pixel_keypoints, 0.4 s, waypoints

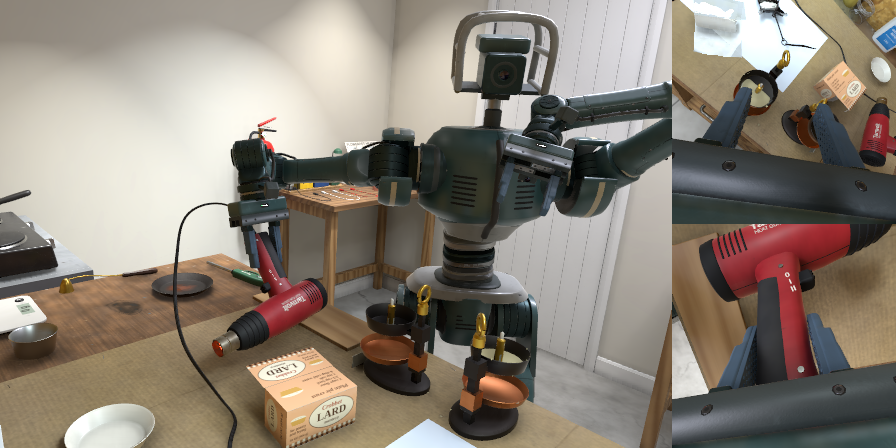R -139 71 980, 14 99 5, -73 14 -67, 44. L 312 -39 822, -40 78 -47, -91 -32 25, 60. Base. Camera 1394, 5 -97 -25

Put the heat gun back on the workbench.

R406512547431593524409601531 L700387500661453500709475500 B500500500
